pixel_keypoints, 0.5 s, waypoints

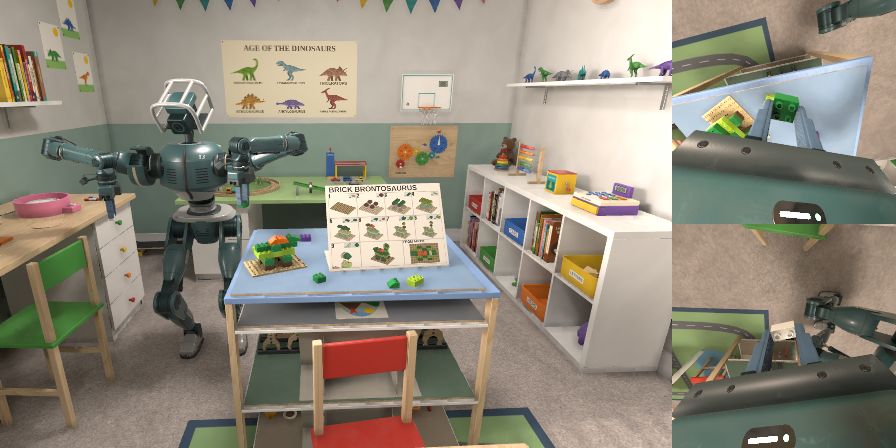R -882 -39 1587, -1 95 30, -31 -29 91, 30. L -351 -86 1526, -1 95 32, 37 -29 88, 30. Base. Camera 584, 0 -95 -31

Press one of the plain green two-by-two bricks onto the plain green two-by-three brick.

R272439500277484509277482492 L417448407419496401419499417 B500500500
